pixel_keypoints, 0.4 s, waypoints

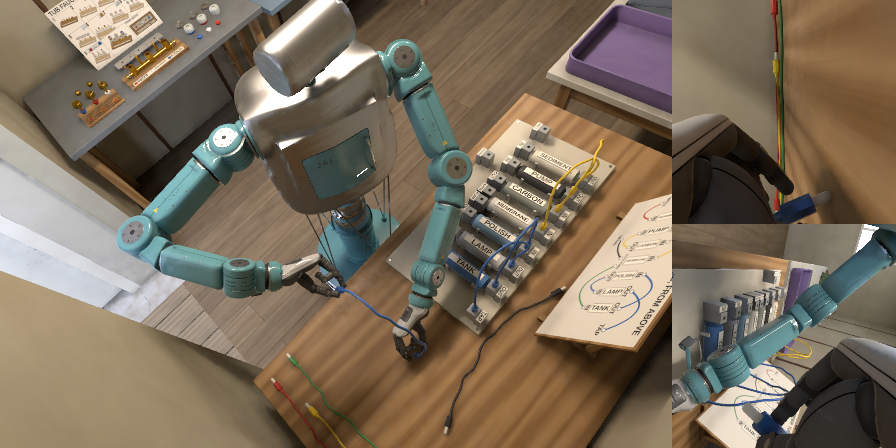R 4 148 887, 80 59 13, 53 -79 30, 2, tips 16 35 124, 16 60 126, 7 45 62. L 216 349 1050, 37 91 21, 88 -41 23, 17, tips 15 -25 125, 16 -70 125, 6 -44 74. Base. Camera 1147, -20 -46 -87

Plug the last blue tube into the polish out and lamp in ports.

R459550500499599501502591499t502517494i502483494m500500500 L564636495583689497575694500t500491500i500508500m500500500 B500500500
